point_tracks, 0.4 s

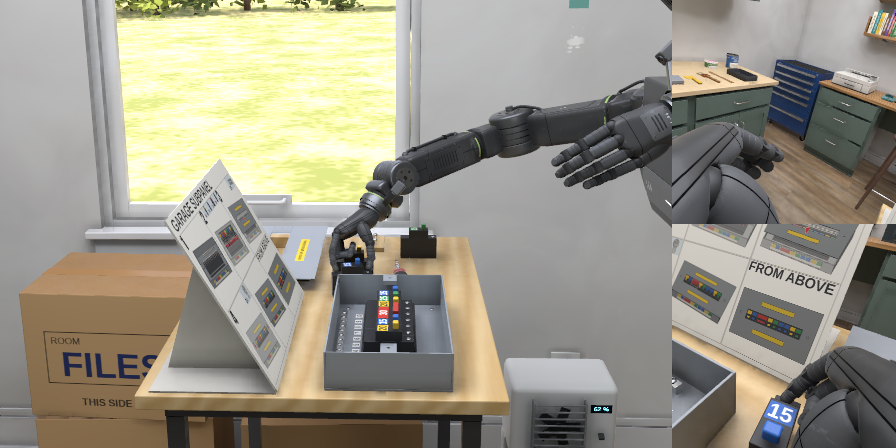R 30 79 1762, 6 96 -26, -100 4 -8, 33, tips 13 8 104, 13 71 105, 5 36 62, -8 34 55, -18 33 50. L 292 -78 1132, -67 45 60, 59 -17 79, 81, tips 13 10 103, 18 -89 104, 3 -89 105, -11 -90 102, -24 -88 86. Base. Camera 619, -1 -96 -27
0: (347.1, 203.9, 1.793)
1: (365.1, 264.5, 1.764)
2: (337.1, 265.7, 1.760)
3: (0.013, 0.008, 0.104)
4: (0.013, 0.071, 0.105)
5: (0.005, 0.036, 0.062)
6: (-0.008, 0.034, 0.055)
7: (-0.018, 0.033, 0.050)
10: (663.7, 106.1, 1.061)
11: (592.6, 153.5, 1.172)
12: (560.1, 163.0, 1.093)
13: (0.013, 0.010, 0.103)
14: (0.018, -0.089, 0.104)
15: (0.003, -0.089, 0.105)
16: (-0.011, -0.090, 0.102)
17: (-0.024, -0.088, 0.086)
base: (0.000, 0.000, 0.000)

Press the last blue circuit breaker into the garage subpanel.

0: (347.1, 203.8, 1.793)
1: (358.0, 264.7, 1.763)
2: (344.2, 265.3, 1.761)
3: (0.014, 0.035, 0.099)
4: (0.015, 0.045, 0.100)
5: (0.005, 0.036, 0.059)
6: (-0.008, 0.034, 0.053)
7: (-0.017, 0.033, 0.048)
10: (663.7, 106.1, 1.061)
11: (592.5, 153.5, 1.172)
12: (560.0, 162.9, 1.093)
